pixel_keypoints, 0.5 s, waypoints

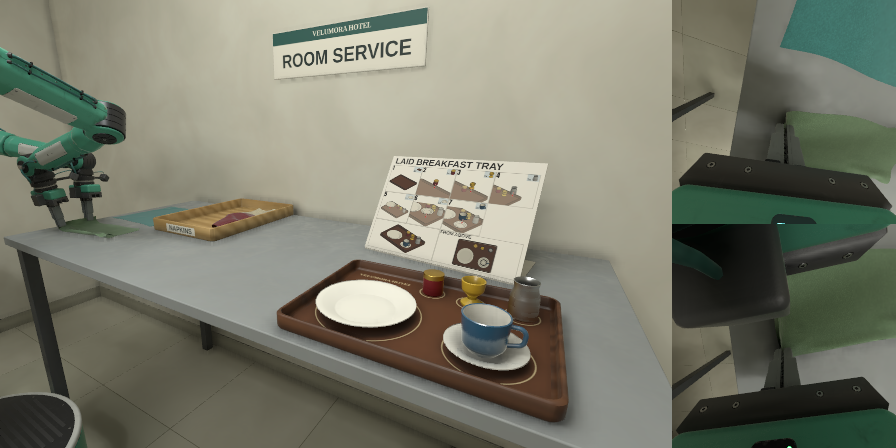R -960 -4 1219, 9 92 37, 92 6 -38, 2. L -922 -25 1304, 2 99 16, 92 4 -38, 3. Base. Camera 335, 0 -97 -25

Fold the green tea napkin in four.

R212443497225492495227492498 L249435497257485496251483499 B500500500
